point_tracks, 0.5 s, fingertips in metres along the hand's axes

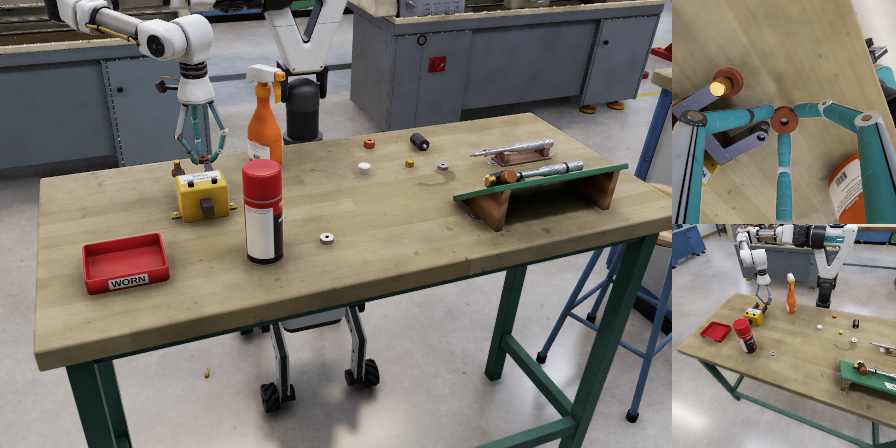R -320 -159 1484, -3 85 53, 63 -40 67, 25, tips 0 -18 199, 16 9 200, -17 10 199. Base. Camera 1714, 3 -84 -54
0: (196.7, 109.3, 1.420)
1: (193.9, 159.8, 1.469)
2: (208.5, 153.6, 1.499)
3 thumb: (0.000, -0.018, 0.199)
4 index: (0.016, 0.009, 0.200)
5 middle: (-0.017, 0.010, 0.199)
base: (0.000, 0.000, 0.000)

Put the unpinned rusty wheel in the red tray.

0: (170.8, 100.0, 1.314)
1: (171.5, 153.6, 1.368)
2: (182.4, 149.2, 1.388)
3 thumb: (0.000, -0.008, 0.196)
4 index: (0.002, 0.001, 0.195)
5 middle: (-0.005, 0.004, 0.195)
